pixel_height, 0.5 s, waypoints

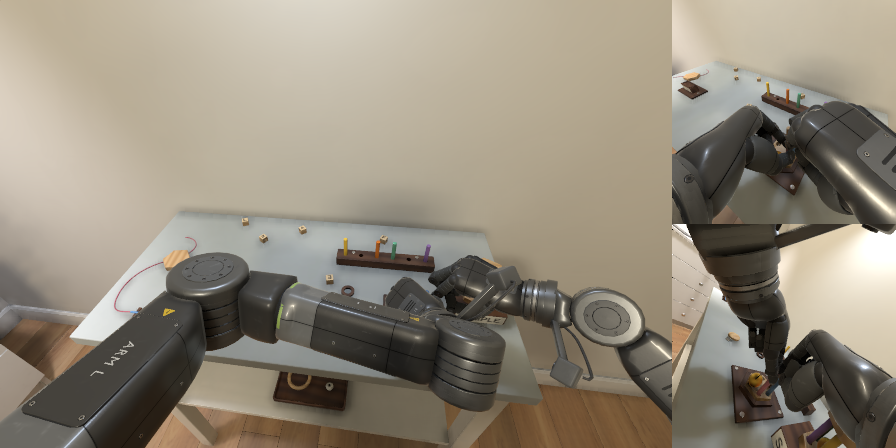R 160 442 318, -49 81 32, -68 -58 44, 0, tips 21 44 80, 17 51 125, 6 44 74, -9 33 67, -22 38 60. L 148 456 320, 42 80 43, 66 6 -75, 0, tips 16 -35 124, 17 -55 126, 6 -44 66, -10 -42 59, -21 -41 54. Base. Head 8 31. Camera 526, -1 64 77, 100 2 0

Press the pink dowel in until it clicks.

R430291098500499499500t500500500i501496499m500500501r499500500l500500500 L424303069500500500500t501493498i501506498m500500500r500500500l500500500 B500500500
